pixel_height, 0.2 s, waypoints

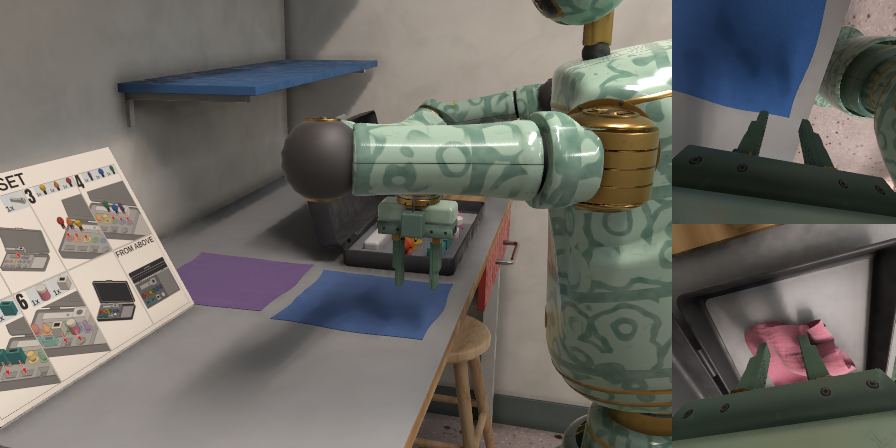R 215 435 1679, 0 100 0, 95 0 -31, 39. L 119 383 1044, 0 100 -1, 95 0 -32, 42. Base. Camera 469, 0 27 96, 100 1 0

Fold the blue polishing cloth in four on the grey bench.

R429194066500500500500 L416278087500500500500 B500500500
